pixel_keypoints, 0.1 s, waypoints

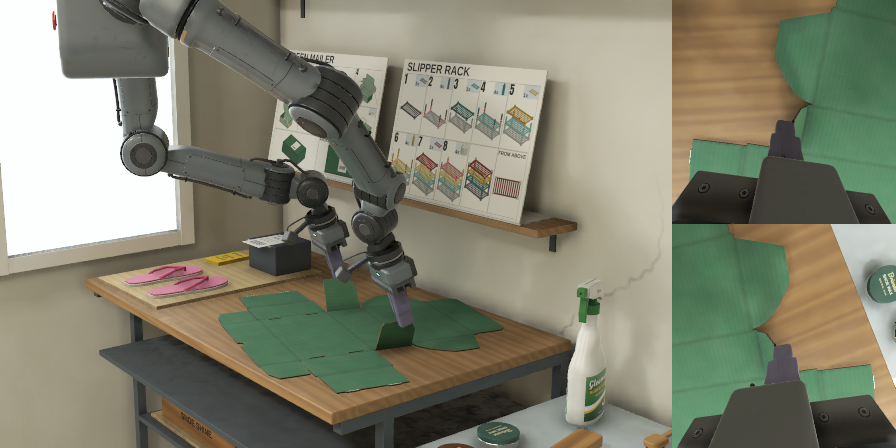R 133 182 1961, 29 90 32, 37 20 -91, 0. L 7 112 2267, 28 90 33, 37 21 -90, 0. Base. Camera 695, 0 -97 -23

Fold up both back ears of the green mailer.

R541550518556628518561632518 L493507484511582483507577486 B499500500
